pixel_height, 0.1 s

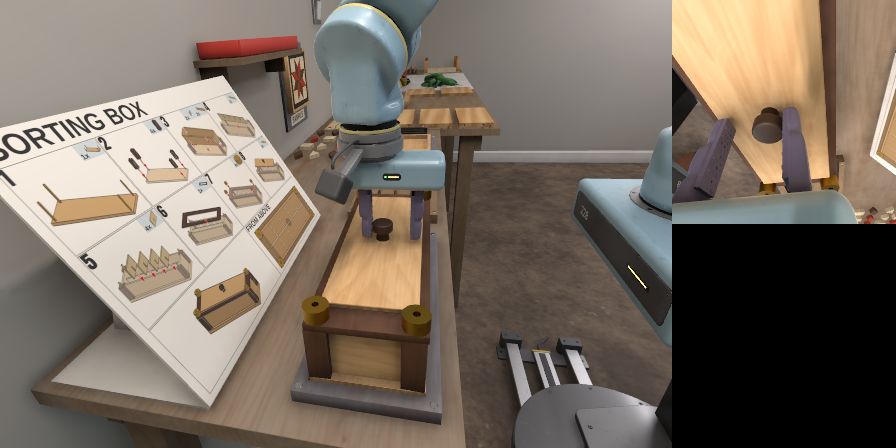R 29 205 388, 0 100 0, -97 0 23, 44. Base. Camera 297, -3 46 89, 100 7 0

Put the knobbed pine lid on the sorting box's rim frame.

R372224093500500500506 B500500500
